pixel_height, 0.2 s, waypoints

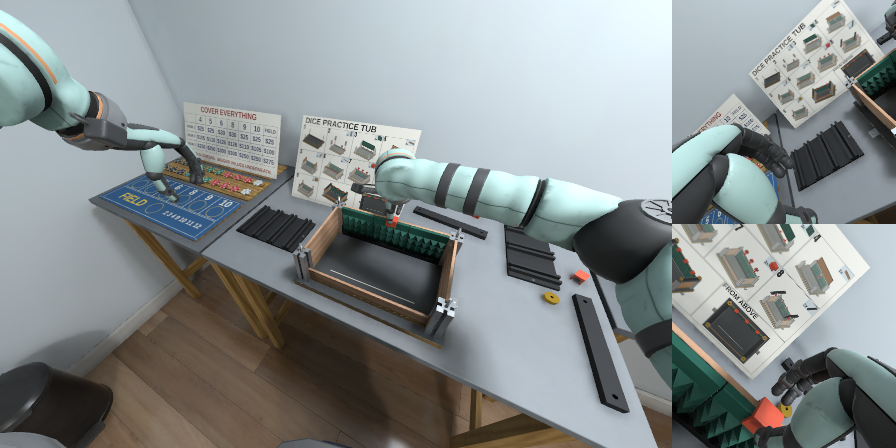R 138 383 451, 0 100 2, 49 -2 87, 31, tips 13 18 104, 20 61 106, 6 61 105. L -256 194 316, 0 100 0, -20 0 -98, 40, tips 13 -13 105, 20 -65 106, 6 -66 106. Base. Camera 516, -2 67 74, 100 3 0

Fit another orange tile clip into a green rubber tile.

R393206160500500500503t500497500i500503500m500503500 L184185322500500500501t500500500i500500500 B500500500
